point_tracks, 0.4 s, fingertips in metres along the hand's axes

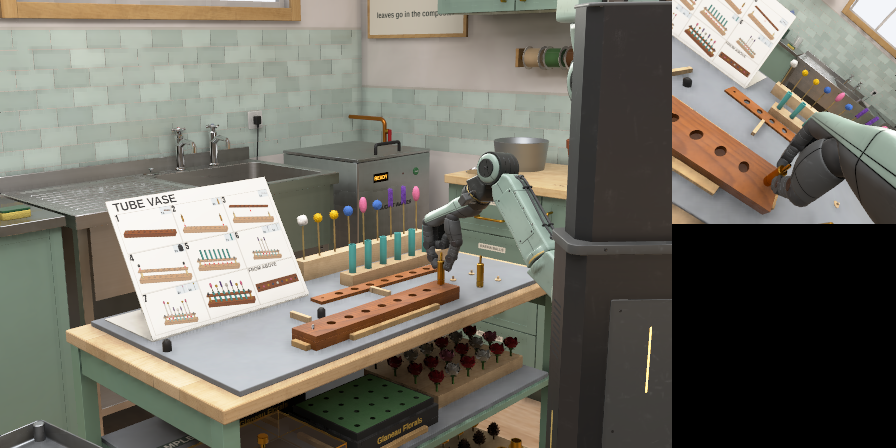R 239 87 1867, -3 97 22, -70 -17 69, 4, tips 19 38 148, 22 69 150, 8 54 84, -13 50 75. Base. Camera 592, -1 -98 -22
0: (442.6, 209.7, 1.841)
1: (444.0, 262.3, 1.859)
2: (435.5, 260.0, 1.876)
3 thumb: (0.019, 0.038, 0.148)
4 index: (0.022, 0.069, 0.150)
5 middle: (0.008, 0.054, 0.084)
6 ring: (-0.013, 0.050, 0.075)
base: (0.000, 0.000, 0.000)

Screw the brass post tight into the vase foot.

0: (442.4, 209.4, 1.840)
1: (444.5, 262.2, 1.857)
2: (434.6, 259.6, 1.876)
3 thumb: (0.010, 0.036, 0.148)
4 index: (0.030, 0.071, 0.150)
5 middle: (0.008, 0.054, 0.083)
